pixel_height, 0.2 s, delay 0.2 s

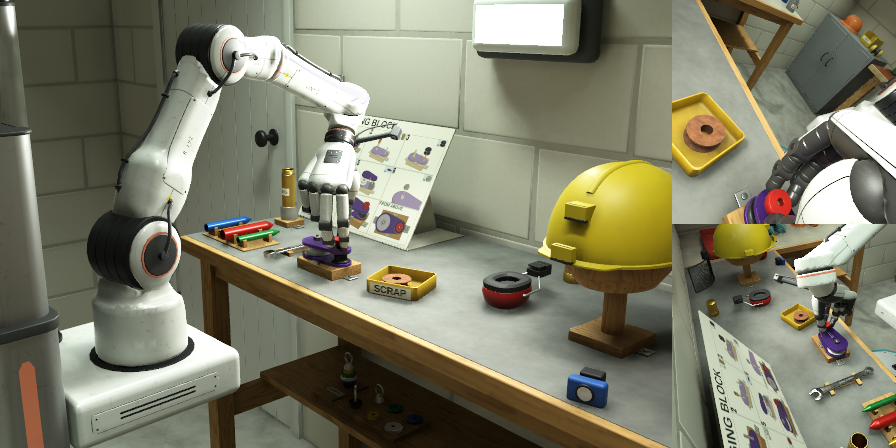R 5 453 1560, 0 100 -1, -26 -1 -96, 18, tips 19 47 176, 36 87 178, 7 85 177, -15 61 80, -31 59 72. Base. Camera 533, 0 26 96, 100 1 0

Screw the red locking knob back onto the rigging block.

R340237080501547500485t509544480i493474489m500481491r500500500l501500500 B500500500
